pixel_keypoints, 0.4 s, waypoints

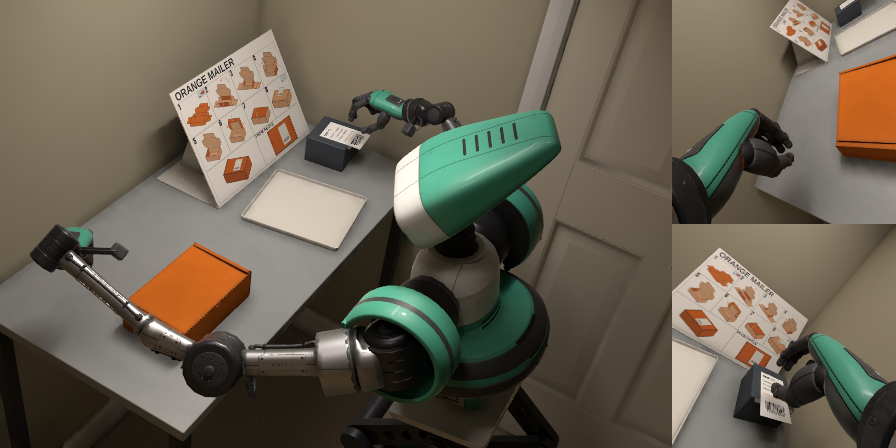R 59 -253 2190, -58 42 70, -64 -77 -7, 26, tips 15 26 124, 24 67 125, 7 67 125, -10 40 66, -22 39 60. L -479 90 1674, -11 65 75, 5 75 -65, 5, tips 15 -37 124, 21 -57 126, 4 -57 126, -12 -57 122, -28 -60 109. Base. Camera 2158, 12 -76 -64

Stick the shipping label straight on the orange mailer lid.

R560298517537346516524322516t500500500i500500500m500500500r499500500l500500500 L243508500248578499250559501t500500501i500500500m500500500r500500500 B500500500
